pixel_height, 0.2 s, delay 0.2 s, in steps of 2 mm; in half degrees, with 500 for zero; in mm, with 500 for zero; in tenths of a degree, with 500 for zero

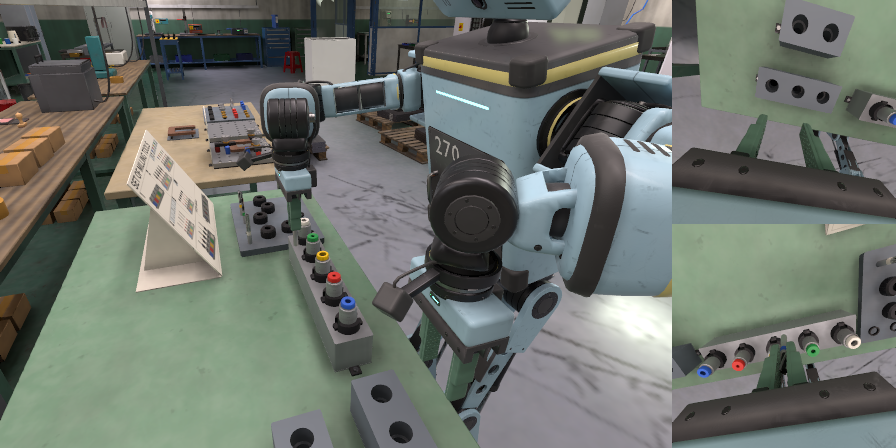R -81 377 695, 1 100 0, -32 0 95, 9. L 122 355 309, 0 100 0, -31 0 95, 46. Base. Camera 1413, 0 48 88, 100 -1 0

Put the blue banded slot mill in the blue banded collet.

R319240521500500500491 L441368529500500500500 B500500500
